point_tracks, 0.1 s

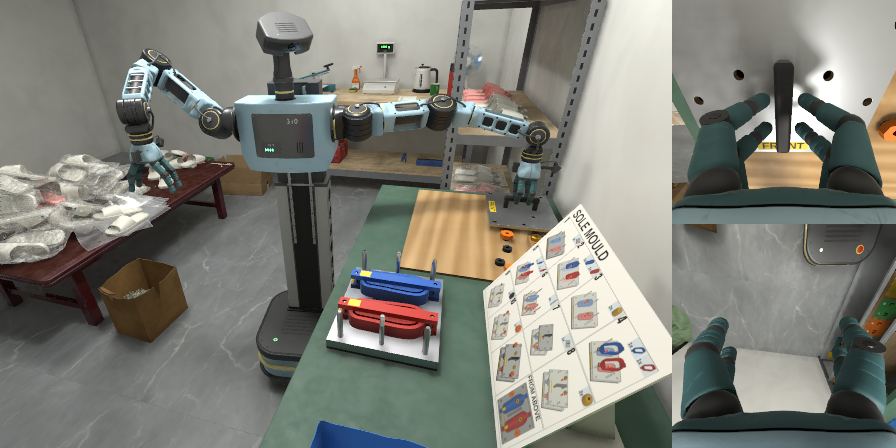R -547 -115 1091, 3 88 48, 99 3 -12, 112, tips 19 -66 131, 19 66 131, -19 66 131, -19 -66 131. L 635 -88 1231, 3 88 48, -29 46 -84, 28, tips 19 22 131, 19 -22 131, -19 -21 131, -19 21 131. Base. Camera 603, -3 -88 -48
0: (143.0, 146.3, 1.033)
1: (134.3, 184.6, 1.099)
2: (174.8, 185.5, 1.083)
3: (0.019, -0.066, 0.131)
4: (0.019, 0.066, 0.131)
5: (-0.019, 0.066, 0.131)
6: (-0.019, -0.066, 0.131)
10: (528.8, 163.5, 1.173)
11: (521.9, 200.0, 1.211)
12: (519.9, 194.4, 1.251)
13: (0.019, 0.022, 0.131)
14: (0.019, -0.022, 0.131)
15: (-0.019, -0.021, 0.131)
16: (-0.019, 0.021, 0.131)
base: (0.000, 0.000, 0.000)

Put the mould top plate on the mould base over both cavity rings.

0: (143.1, 146.2, 1.033)
1: (134.4, 184.6, 1.099)
2: (174.9, 185.5, 1.083)
10: (528.9, 163.6, 1.173)
11: (521.5, 198.9, 1.219)
12: (520.3, 195.5, 1.242)
13: (0.019, 0.011, 0.131)
14: (0.019, -0.011, 0.131)
15: (-0.019, -0.011, 0.131)
16: (-0.019, 0.016, 0.131)
